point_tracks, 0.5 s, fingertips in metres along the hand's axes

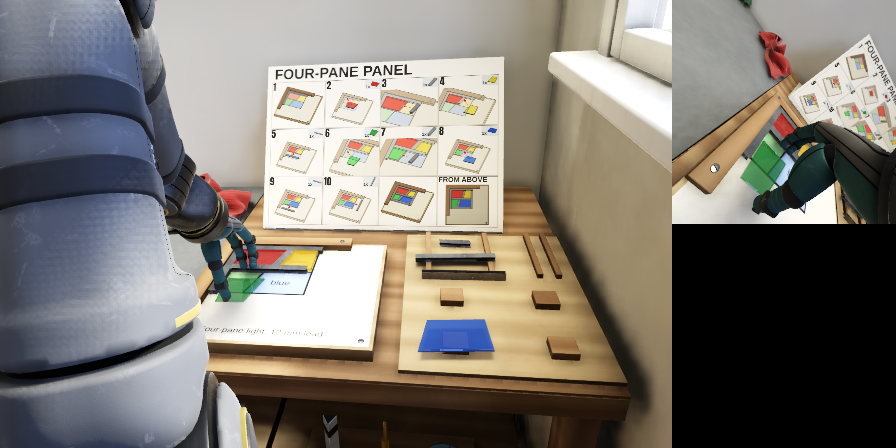R -138 73 706, 19 89 42, 23 -45 86, 66, tips 13 0 104, 20 79 105, 5 79 105. Base. Camera 1269, -7 -90 -44
0: (210.6, 197.0, 0.656)
1: (223.2, 293.3, 0.669)
2: (247.6, 259.7, 0.743)
3 thumb: (0.013, 0.000, 0.104)
4 index: (0.020, 0.079, 0.105)
5 middle: (0.005, 0.079, 0.105)
base: (0.000, 0.000, 0.000)

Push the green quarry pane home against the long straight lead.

0: (214.8, 195.7, 0.648)
1: (218.6, 292.9, 0.665)
2: (254.8, 259.6, 0.732)
3 thumb: (0.013, 0.001, 0.104)
